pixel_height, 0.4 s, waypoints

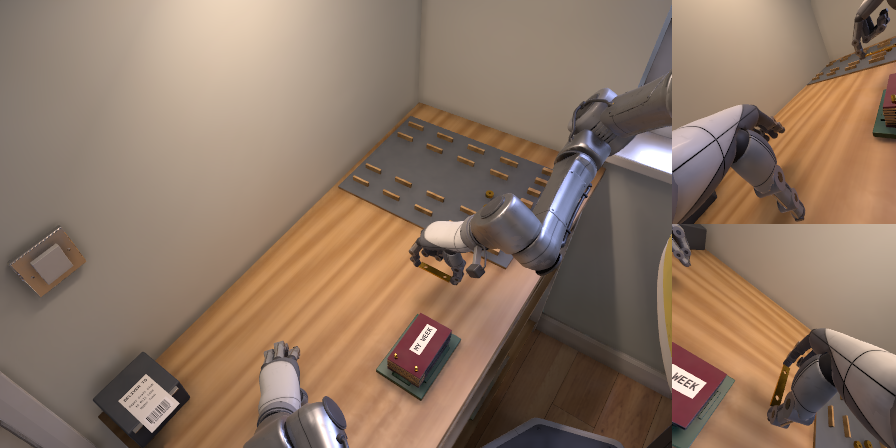R 126 856 614, -1 100 1, -79 -1 62, 44, tips 12 10 134, 17 92 136, 7 48 70, -11 45 63. L -144 889 401, 6 94 33, 24 31 -92, 104, tips 9 10 133, 25 -112 135, 6 -113 135, -11 -113 131. Base. Camera 956, -6 75 66, 100 9 0

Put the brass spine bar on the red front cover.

R414335104500499500485t500506500i500495500m500500500r500499501 L298384066 B500500500
